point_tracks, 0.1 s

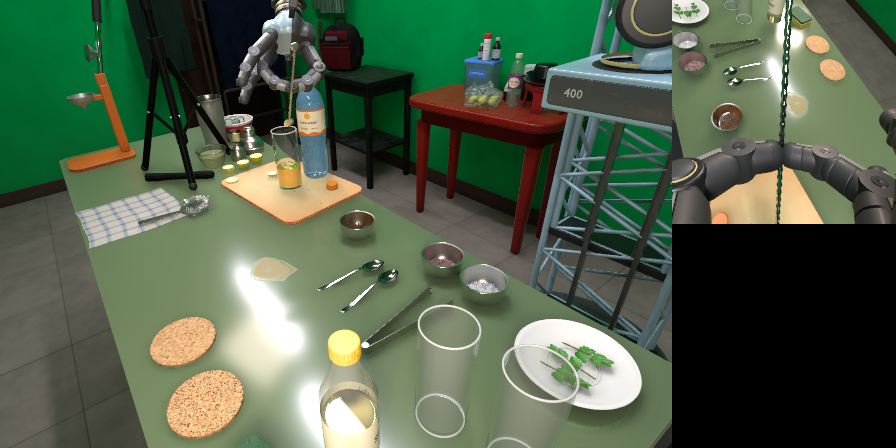R -94 -279 847, 5 96 -28, -99 0 -16, 0, tips 0 -12 159, 30 95 176, 0 7 160, -30 95 176. Camera 475, -7 -86 -51
0: (288.3, 39.7, 0.881)
1: (294.1, 88.2, 0.849)
2: (284.3, 87.8, 0.846)
3: (0.000, -0.012, 0.159)
4: (0.030, 0.095, 0.176)
5: (0.000, 0.007, 0.160)
6: (-0.030, 0.095, 0.176)

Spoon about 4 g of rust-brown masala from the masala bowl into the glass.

0: (303.9, 42.6, 0.846)
1: (318.7, 92.0, 0.814)
2: (309.0, 92.0, 0.808)
3: (0.000, -0.002, 0.154)
5: (0.000, -0.016, 0.141)
6: (-0.030, 0.095, 0.175)
